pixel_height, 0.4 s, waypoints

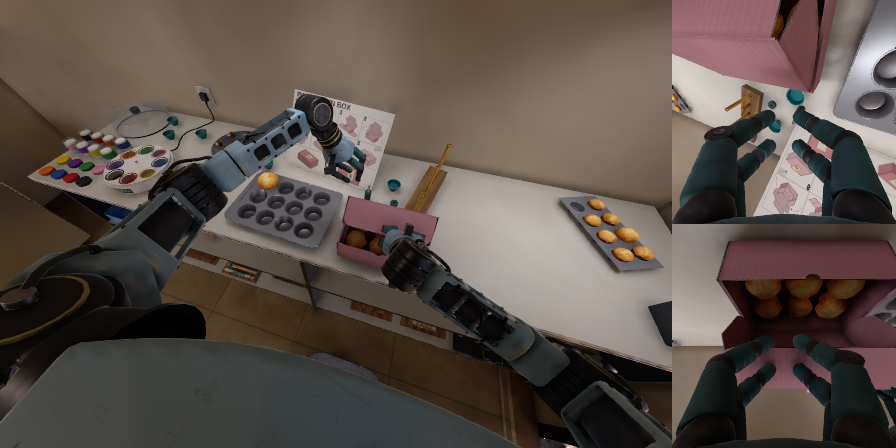R 168 499 305, 22 70 68, -95 0 31, 18, tips 18 -17 131, 19 17 131, -19 18 131, -19 -17 131. L 51 461 505, 46 89 7, -86 42 27, 18, tips 19 17 131, 19 -17 131, -19 -17 131, -19 17 131. Base. Head 18 55. Camera 694, 0 82 57, 100 0 0

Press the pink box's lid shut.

R397244167499499501499i500500500m500500500r500501500 L369190209500500500501t500500500i500500500m500500501r500500500 B500500500
